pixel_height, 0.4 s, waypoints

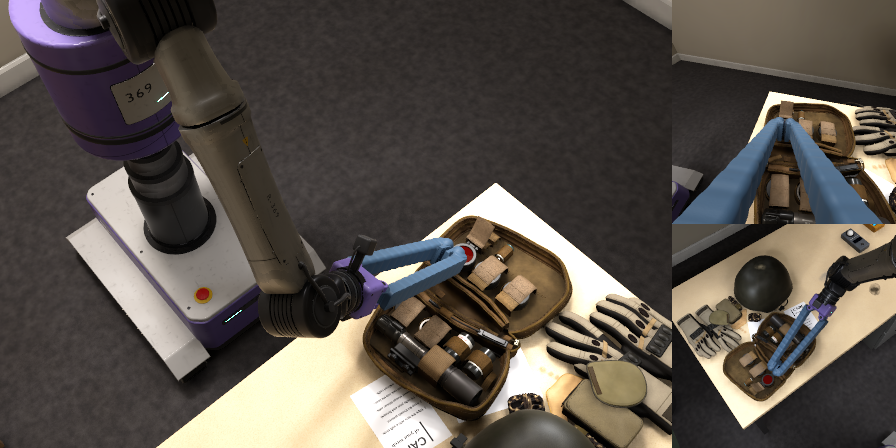R 96 1257 756, 53 64 55, 71 1 -70, 0. Camera 1338, -6 83 55, 100 8 0

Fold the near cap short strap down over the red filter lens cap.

R450252077500500500501
